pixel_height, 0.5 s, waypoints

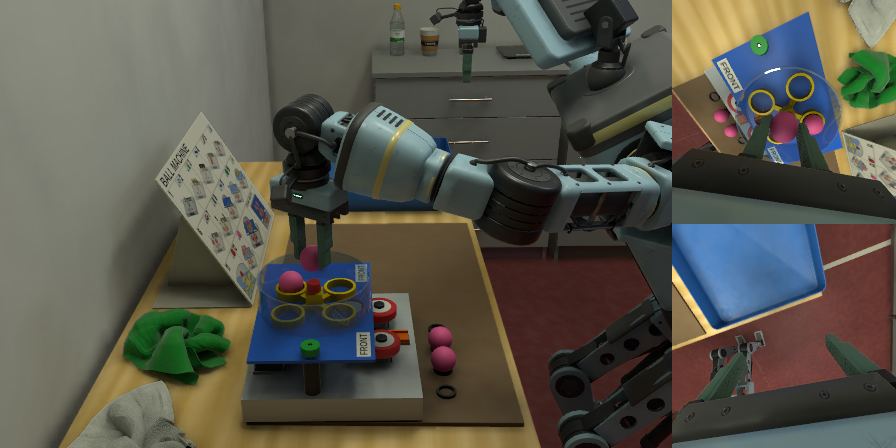R 323 438 1831, 0 100 0, 16 0 99, 110. L -51 504 968, 1 100 1, -81 0 59, 36. Base. Camera 728, -1 42 91, 100 3 0

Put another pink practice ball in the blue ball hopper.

R466071290 L285283185499515501499 B500500500
